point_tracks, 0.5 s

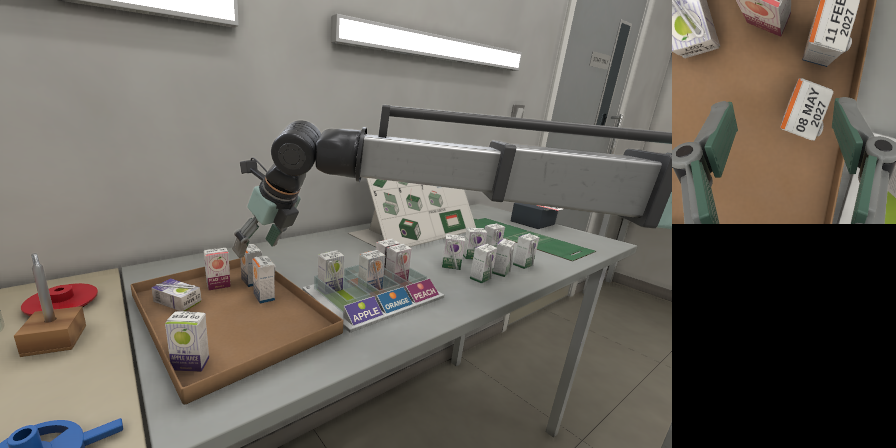R -156 40 689, -42 70 57, 64 -22 74, 68. Base. Camera 386, 3 -95 -31
0: (275.1, 197.4, 0.620)
1: (236.4, 249.5, 0.656)
2: (272.6, 237.6, 0.721)
base: (0.000, 0.000, 0.000)

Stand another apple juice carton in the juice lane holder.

0: (217.8, 220.3, 0.611)
1: (178.0, 275.4, 0.632)
2: (214.7, 258.4, 0.707)
